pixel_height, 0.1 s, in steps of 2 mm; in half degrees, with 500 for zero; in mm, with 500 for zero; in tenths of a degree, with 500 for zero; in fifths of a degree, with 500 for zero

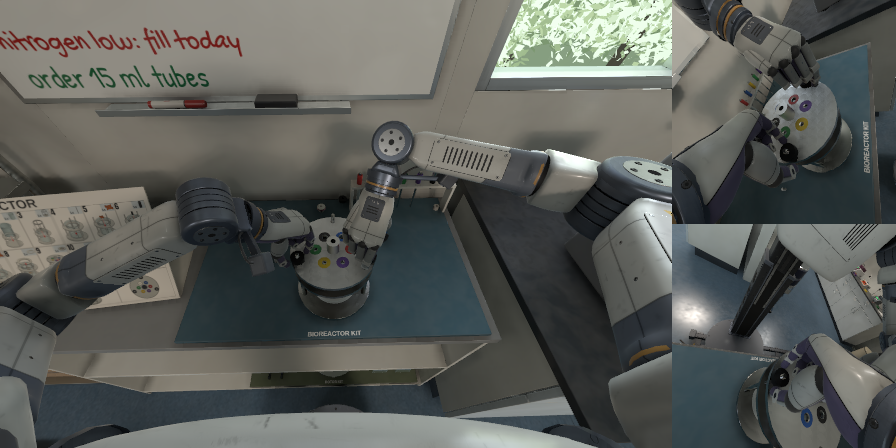R 71 449 292, 0 100 0, -42 0 -91, 19, tips 15 23 124, 15 72 126, 7 43 74, -9 40 66, -22 39 59. L -82 448 290, 1 100 1, -77 1 -64, 21, tips 15 -22 125, 15 -72 126, 7 -44 74, -10 -40 66, -22 -39 60. Base. Head 0 50. Camera 1435, 0 77 64, 100 0 0

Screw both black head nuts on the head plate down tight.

R369254493500501500493t500505501i500493500m499500499r500500500l501500499 L296255493500500500490t500493500i500507500m500500500r500500500l501500499 B500500500
